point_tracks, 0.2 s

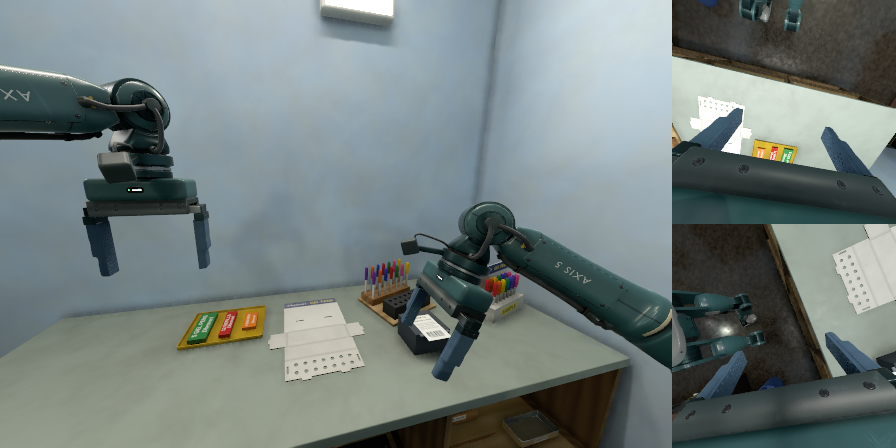R 142 189 365, -39 91 14, -6 -18 98, 110. L -261 57 329, 0 98 20, -97 4 -22, 110. Base. Head -13 11. Camera 533, 0 -98 -20
0: (456.0, 274.2, 0.348)
1: (443.6, 372.2, 0.301)
2: (406.9, 315.8, 0.429)
10: (143.7, 178.2, 0.305)
11: (104.2, 265.3, 0.315)
12: (206.2, 258.0, 0.343)
base: (0.000, 0.000, 0.000)
head: (-0.229, 0.199)

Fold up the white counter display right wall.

0: (446.5, 273.8, 0.345)
1: (434.3, 373.1, 0.300)
2: (400.9, 315.9, 0.427)
10: (143.5, 178.5, 0.305)
11: (104.1, 265.7, 0.314)
12: (206.1, 258.3, 0.343)
